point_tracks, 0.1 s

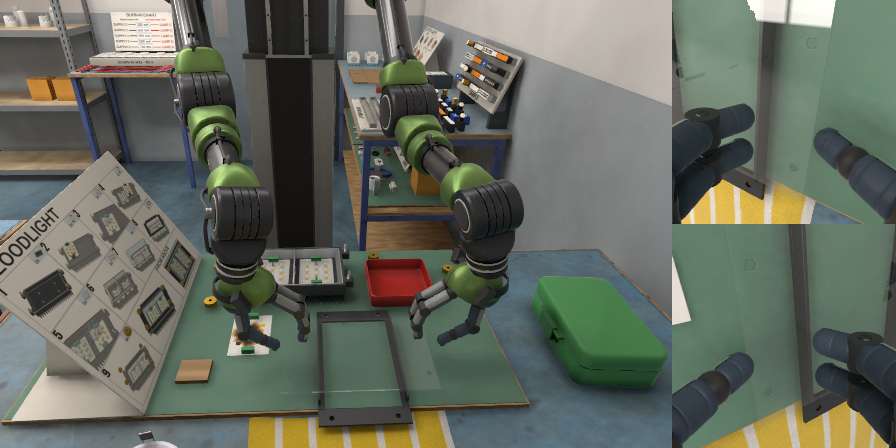R -81 182 704, 49 74 46, 87 -45 -21, 35, tips 0 -27 145, 12 25 146, -12 26 146. L 159 178 716, -50 76 42, 86 42 29, 35, tips 0 27 146, 12 -26 147, -12 -26 147. Base. Camera 1347, 1 -87 -50
0: (242.4, 284.8, 0.650)
1: (271.3, 341.4, 0.710)
2: (300.0, 328.1, 0.699)
3: (0.000, -0.027, 0.145)
4: (0.012, 0.025, 0.146)
5: (-0.012, 0.026, 0.146)
10: (477.5, 279.8, 0.666)
11: (444.2, 336.3, 0.724)
12: (417.7, 324.9, 0.708)
13: (0.000, 0.027, 0.146)
14: (0.012, -0.026, 0.147)
15: (-0.012, -0.026, 0.147)
base: (0.000, 0.000, 0.000)

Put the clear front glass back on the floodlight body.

0: (244.2, 295.8, 0.664)
1: (272.5, 350.3, 0.724)
2: (300.6, 337.4, 0.712)
3: (0.000, -0.027, 0.146)
5: (-0.012, 0.025, 0.146)
10: (471.9, 290.2, 0.681)
11: (439.5, 345.2, 0.738)
12: (413.5, 334.0, 0.722)
14: (0.012, -0.025, 0.147)
